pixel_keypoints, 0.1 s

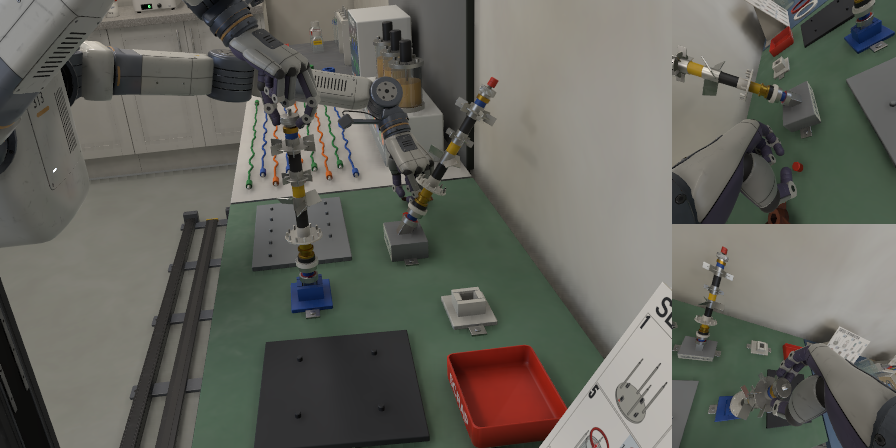R -71 -163 1021, 9 90 43, 91 10 -40, 30, tips 14 25 124, 24 70 125, 6 69 125, -10 42 56, -22 42 51. L 147 -47 1387, 9 90 43, -41 -36 84, 9, tips 17 -30 107, 18 -64 108, 7 -43 74, -10 -40 66, -21 -39 59. Camera 612, -9 -90 -43

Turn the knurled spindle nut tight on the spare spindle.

R444221499436343489472338510t500499500i500500500m500501500r500498504l500499503 L567383500566461502574469498t500500500i500500500m500500500r500500499l500501501
